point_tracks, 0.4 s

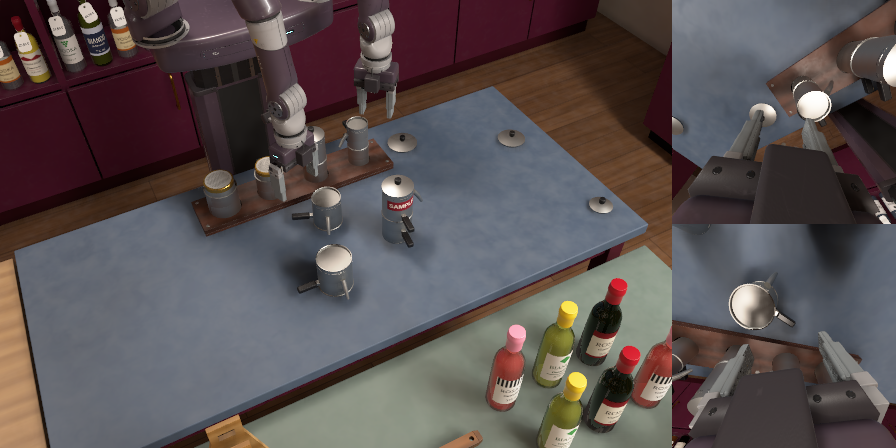R -89 -95 1513, 5 69 72, -66 57 -49, 94. L 97 -275 1608, 5 69 72, -95 -19 24, 57. Base. Camera 1972, -5 -69 -73
0: (290.3, 139.4, 1.426)
1: (312.5, 167.5, 1.541)
2: (277.8, 194.6, 1.485)
10: (375.2, 64.9, 1.521)
11: (359.9, 105.7, 1.617)
12: (391.1, 110.4, 1.599)
base: (0.000, 0.000, 0.000)

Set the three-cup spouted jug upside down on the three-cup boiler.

0: (317.2, 145.8, 1.428)
1: (337.7, 173.3, 1.543)
2: (304.6, 201.1, 1.486)
10: (422.3, 67.1, 1.548)
11: (407.2, 108.2, 1.641)
12: (433.5, 110.4, 1.629)
